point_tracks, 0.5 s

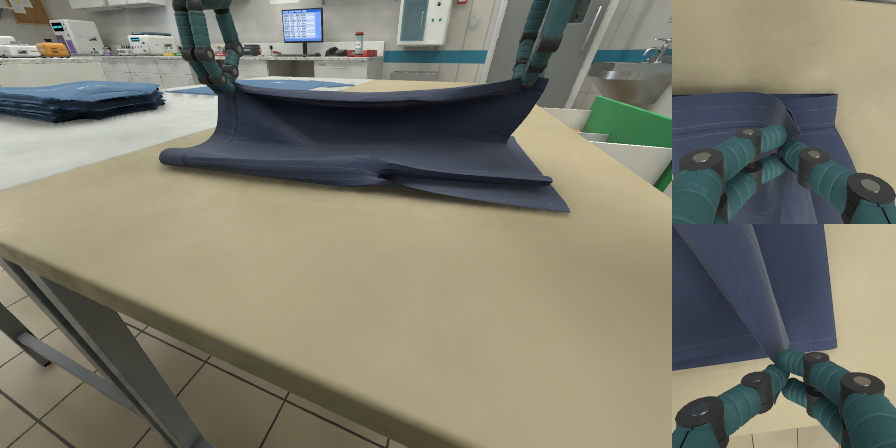R 268 -208 362, 4 78 63, 37 -59 71, 0, tips 0 -6 146, 12 4 147, -12 5 147. L -171 -218 402, 3 80 60, 37 -57 73, 0, tips 0 7 146, 12 -6 148, -12 -5 148. Base. Head 13 33. Camera 322, 0 -84 -54
0: (576.0, -53.4, 0.287)
1: (530.6, 73.2, 0.355)
2: (528.3, 70.5, 0.369)
3: (0.000, -0.006, 0.146)
4: (0.012, 0.004, 0.147)
5: (-0.012, 0.005, 0.147)
10: (196.0, -27.4, 0.329)
11: (227.7, 79.2, 0.409)
12: (218.7, 81.4, 0.394)
13: (0.000, 0.007, 0.146)
14: (0.012, -0.006, 0.148)
15: (-0.012, -0.005, 0.148)
base: (0.000, 0.000, 0.000)
head: (0.225, 0.576)

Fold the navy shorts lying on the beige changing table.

0: (574.6, -50.0, 0.289)
1: (530.0, 75.3, 0.356)
2: (527.7, 72.7, 0.370)
3: (0.000, 0.021, 0.131)
4: (0.012, -0.017, 0.136)
5: (-0.012, -0.014, 0.136)
10: (196.5, -25.1, 0.331)
11: (228.0, 80.7, 0.410)
12: (219.1, 83.0, 0.395)
13: (0.000, -0.020, 0.130)
14: (0.012, 0.015, 0.136)
15: (-0.012, 0.016, 0.136)
